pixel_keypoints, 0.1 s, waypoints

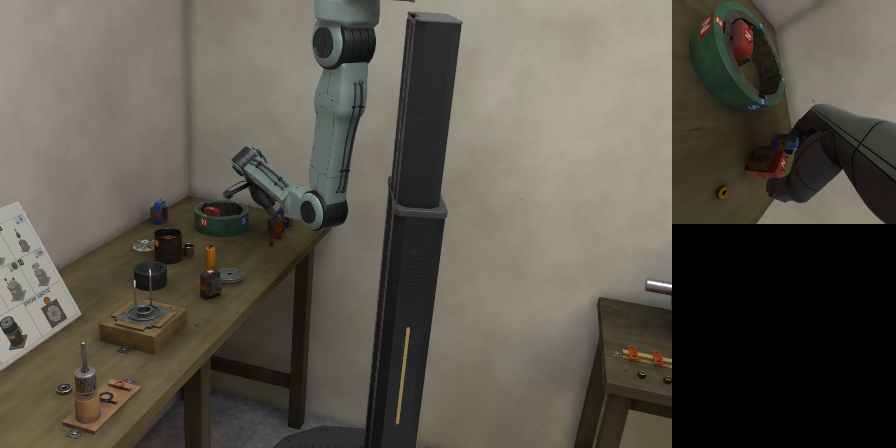R -194 -31 2148, 46 77 44, -26 -36 90, 37, tips 19 18 149, 20 95 150, 8 53 89, -13 48 79. Base. Camera 828, 6 -93 -36

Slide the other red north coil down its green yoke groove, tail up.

R420443502441493504438484500t500505500i500493500m500500500r500500500 B500500500
